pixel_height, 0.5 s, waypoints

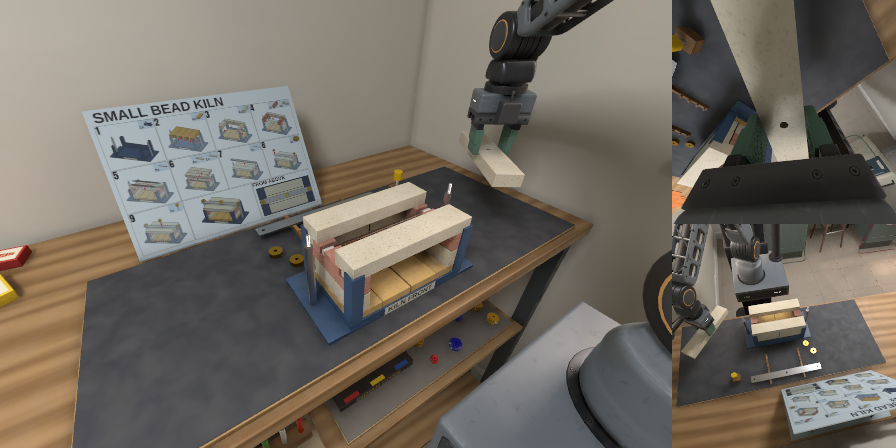R 304 223 589, 0 100 0, 100 0 -7, 48. Base. Camera 410, -1 57 82, 100 1 0

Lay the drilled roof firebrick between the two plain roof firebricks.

R435152219500568501486
